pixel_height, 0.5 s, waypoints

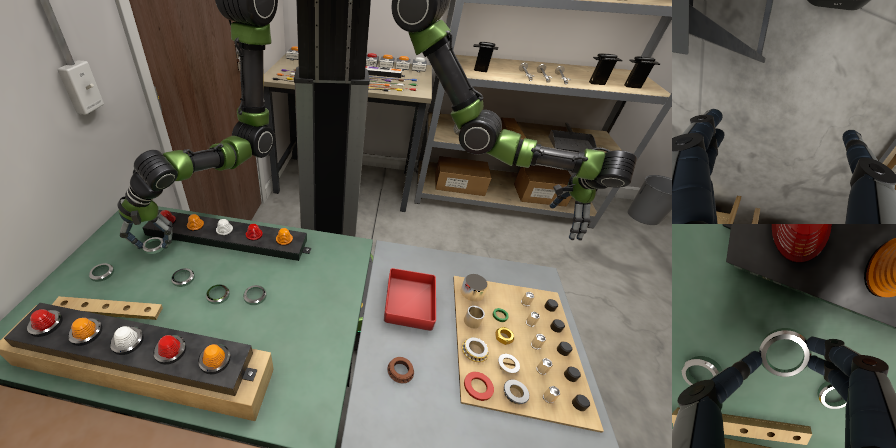R -487 710 743, 0 100 0, 97 0 23, 47, tips 0 -32 144, 12 32 146, -12 32 146. L 726 702 876, 0 100 0, -1 0 100, 126, tips 0 75 145, 12 -74 147, -12 -74 147. Camera 761, 2 65 76, 100 -3 0

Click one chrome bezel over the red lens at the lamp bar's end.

R159204099501503500485t500522493i500481495m500481495 L564218058
